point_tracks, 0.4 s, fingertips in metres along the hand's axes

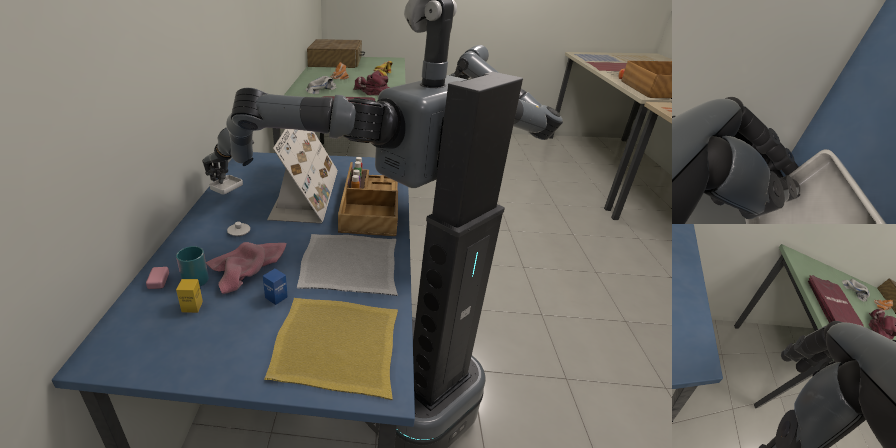R 430 -477 1780, 1 85 52, -63 -40 66, 96, tips 17 -13 122, 29 106 123, 6 107 125, -18 107 121. L -434 -167 1661, -5 83 55, 80 36 -48, 0, tips 17 -39 123, 24 -54 125, 6 -53 124, -14 -43 56. Base. Camera 789, -1 -85 -52
0: (446.7, 72.3, 1.718)
1: (454.7, 106.6, 1.742)
2: (431.6, 100.1, 1.819)
3 thumb: (0.017, -0.013, 0.122)
4 index: (0.029, 0.106, 0.123)
5 middle: (0.006, 0.107, 0.125)
6 ring: (-0.018, 0.107, 0.121)
10: (215.2, 148.2, 1.595)
11: (220.2, 179.0, 1.656)
12: (216.5, 177.3, 1.665)
13 thumb: (0.017, -0.039, 0.123)
14 index: (0.024, -0.054, 0.125)
15 middle: (0.006, -0.053, 0.124)
16 ring: (-0.014, -0.043, 0.056)
base: (0.000, 0.000, 0.000)

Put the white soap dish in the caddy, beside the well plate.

0: (446.9, 72.3, 1.717)
1: (454.9, 106.6, 1.741)
2: (431.9, 100.1, 1.818)
10: (215.1, 131.4, 1.554)
11: (220.5, 163.6, 1.615)
12: (216.9, 161.9, 1.625)
13 thumb: (0.021, -0.065, 0.111)
14 index: (0.023, -0.039, 0.118)
15 middle: (0.006, -0.042, 0.117)
16 ring: (-0.013, -0.043, 0.056)
